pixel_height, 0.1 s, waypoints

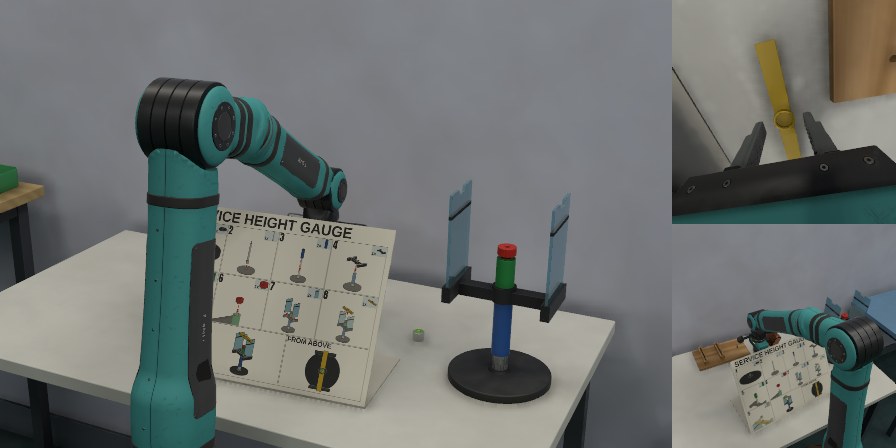R -28 797 1820, 0 100 0, 39 0 92, 53. Camera 840, 0 34 94, 100 0 0

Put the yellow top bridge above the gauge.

R322305019500499500500
